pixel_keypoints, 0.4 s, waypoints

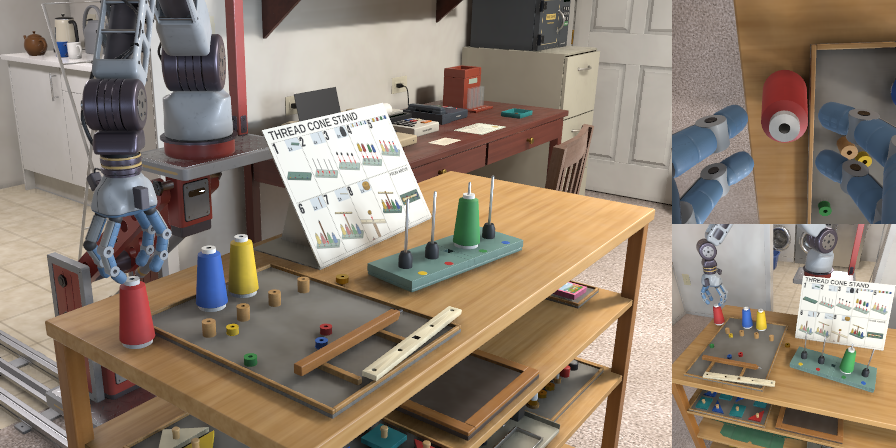R -320 65 1161, 0 95 32, 64 -24 73, 46, tips 18 -31 146, 18 31 146, -18 30 146, -18 -30 146. Base. Camera 564, 0 -95 -32

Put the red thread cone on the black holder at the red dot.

R292489512278608510316587513t500500500i500500500m500500500r500499500 B500500500
